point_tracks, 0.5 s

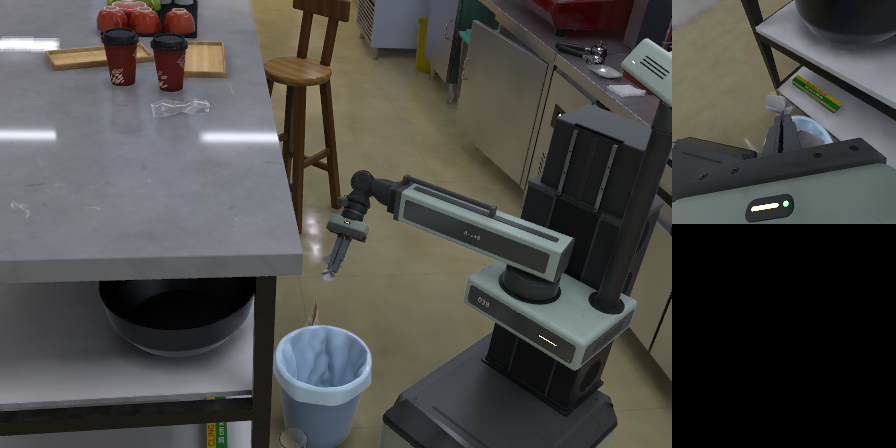R -7 122 2037, -35 92 -16, -90 -28 33, 3. Camera 1787, 8 -85 -52
0: (347.2, 226.9, 2.056)
1: (336.2, 267.4, 2.033)
2: (328.8, 265.0, 2.041)

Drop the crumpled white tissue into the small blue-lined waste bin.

0: (346.8, 230.7, 2.063)
1: (336.3, 271.3, 2.039)
2: (328.1, 268.5, 2.048)
